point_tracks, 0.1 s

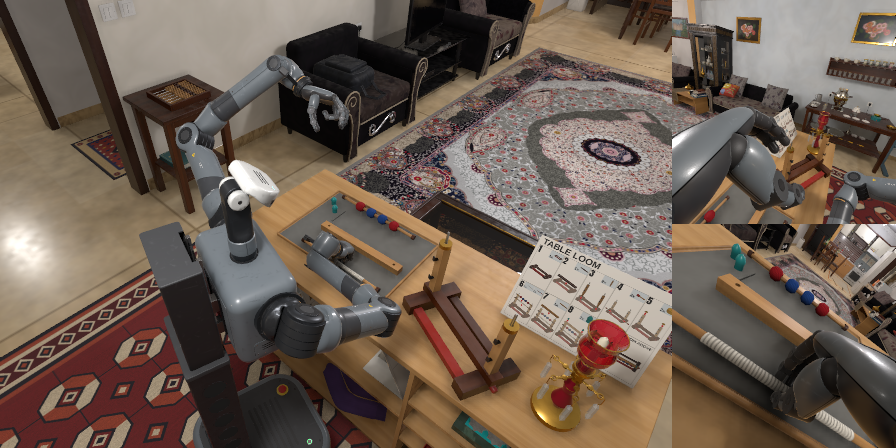R 10 143 1651, -7 71 70, 66 -49 57, 10, tips 17 33 123, 25 60 124, 6 60 124, -13 40 65. L -21 -290 1294, 15 98 -11, -99 16 6, 54, tips 17 -11 123, 27 -82 125, 6 -82 124, -13 -40 67. Base. Camera 1223, 2 -75 -66
0: (340.3, 239.3, 1.567)
1: (335.0, 263.5, 1.642)
2: (340.4, 259.1, 1.659)
3: (0.017, 0.033, 0.123)
4: (0.025, 0.060, 0.124)
5: (0.006, 0.060, 0.124)
6: (-0.013, 0.040, 0.065)
10: (322.0, 85.1, 1.307)
11: (315.4, 126.1, 1.296)
12: (340.4, 121.8, 1.292)
13: (0.017, -0.011, 0.123)
14: (0.027, -0.082, 0.125)
15: (0.006, -0.082, 0.124)
16: (-0.013, -0.040, 0.067)
base: (0.000, 0.000, 0.000)

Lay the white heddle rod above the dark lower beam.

0: (340.4, 238.3, 1.564)
1: (336.0, 261.9, 1.642)
2: (339.5, 259.0, 1.653)
3: (0.020, 0.059, 0.113)
4: (0.024, 0.048, 0.120)
5: (0.006, 0.048, 0.119)
6: (-0.013, 0.040, 0.063)
10: (322.0, 85.1, 1.307)
11: (315.4, 126.1, 1.296)
12: (340.5, 121.7, 1.292)
13: (0.017, -0.012, 0.123)
14: (0.026, -0.082, 0.125)
